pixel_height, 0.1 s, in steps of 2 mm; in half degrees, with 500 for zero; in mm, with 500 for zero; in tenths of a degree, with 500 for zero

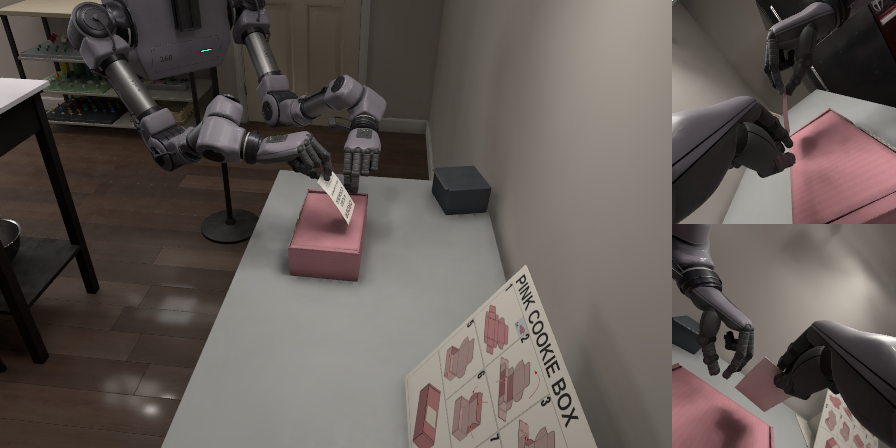R -14 508 936, 70 71 -11, 71 -70 -2, 0, tips 15 40 123, 21 52 125, 5 50 125, -12 42 56, -28 40 51. L 45 574 1003, -6 87 -50, 11 50 86, 6, tips 15 -36 124, 21 -58 125, 5 -57 125, -11 -40 66, -27 -38 60. Base. Camera 1506, 1 56 83, 100 -2 0

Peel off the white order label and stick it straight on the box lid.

R326172499501497499500t501508497i500495498m500495497r500500500l500500500 L350186466t500499501i500500500m500500500r500500500l500500500 B500500500
